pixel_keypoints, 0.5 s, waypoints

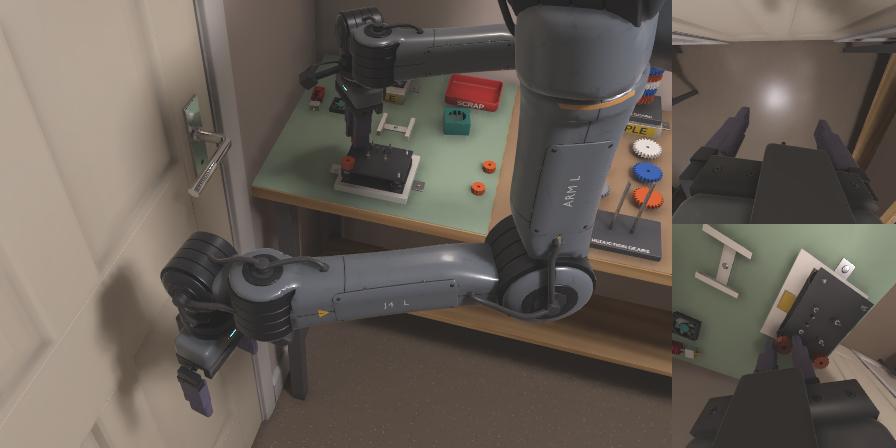R 39 -162 1238, 0 69 72, 38 67 -64, 24. L -145 196 894, 0 69 72, 47 -64 61, 94. Base. Camera 852, 0 -69 -72

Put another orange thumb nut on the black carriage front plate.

R522282501527357498515373503 L377641500 B500500500
